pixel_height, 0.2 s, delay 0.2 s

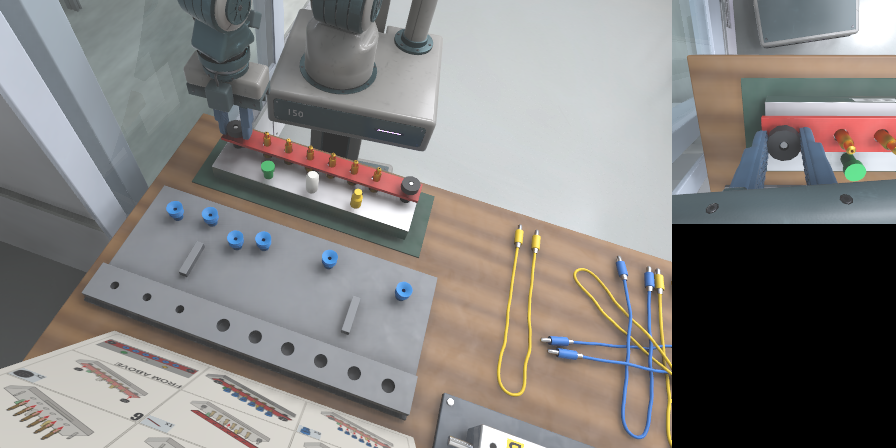R -118 522 497, 0 100 0, 97 0 -23, 28. Camera 588, 8 85 52, 100 -9 0

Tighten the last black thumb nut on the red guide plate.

R234126067500503500515
